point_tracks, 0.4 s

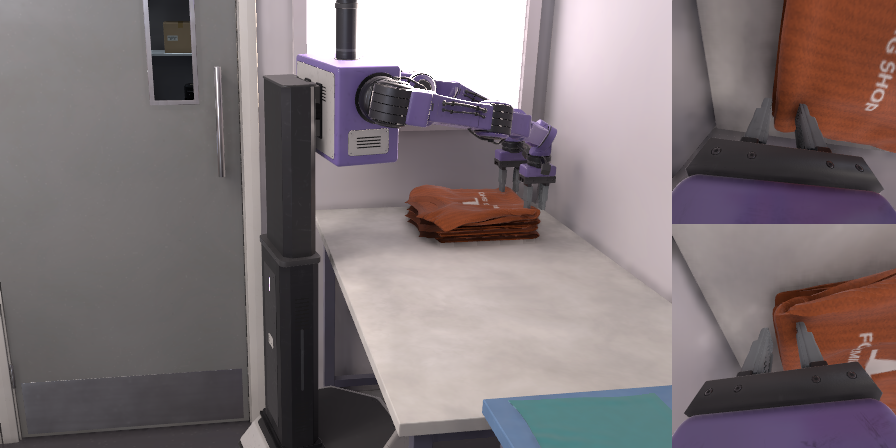R 587 -55 2250, -1 95 31, -99 4 -16, 35. L 554 -117 2440, -1 95 32, -99 4 -15, 35. Base. Camera 744, 1 -95 -31
0: (537.2, 164.8, 2.212)
1: (542.3, 204.0, 2.254)
2: (524.7, 204.7, 2.245)
10: (511.0, 149.8, 2.402)
11: (499.6, 186.7, 2.436)
12: (516.0, 186.2, 2.444)
base: (0.000, 0.000, 0.000)

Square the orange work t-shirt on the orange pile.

0: (539.2, 159.1, 2.206)
1: (544.8, 198.2, 2.249)
2: (527.1, 199.2, 2.240)
10: (512.2, 144.5, 2.397)
11: (501.4, 181.6, 2.432)
12: (517.8, 180.8, 2.440)
